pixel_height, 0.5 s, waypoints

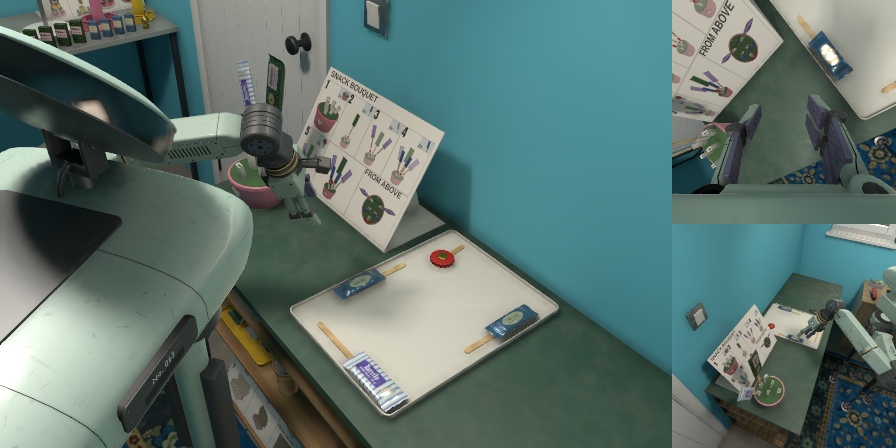R -52 734 1015, 29 89 36, -4 39 -92, 58. Base. Camera 923, 0 61 79, 100 0 0

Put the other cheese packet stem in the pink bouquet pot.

R352279145494549546500 B500500500
